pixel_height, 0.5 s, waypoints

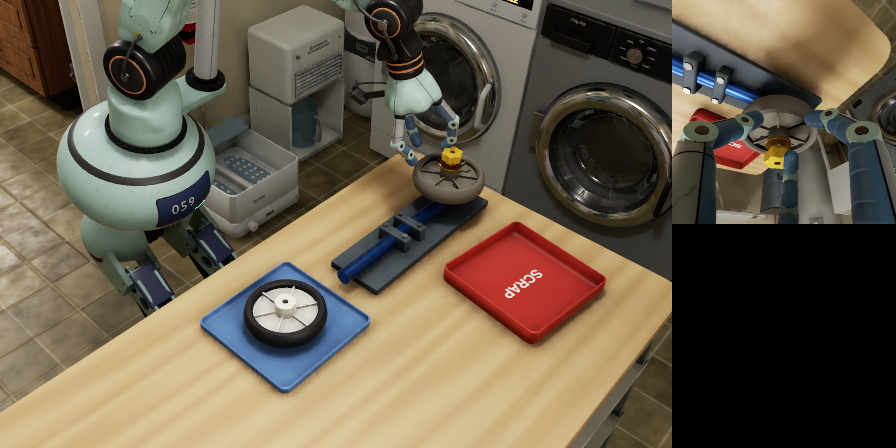R 171 731 1068, 28 96 -5, 65 -15 74, 52, tips 0 -33 146, 29 16 146, -26 25 146. Camera 861, 2 65 76, 100 -3 0

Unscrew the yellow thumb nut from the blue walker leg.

R431157129500501500495i499499500m500490499
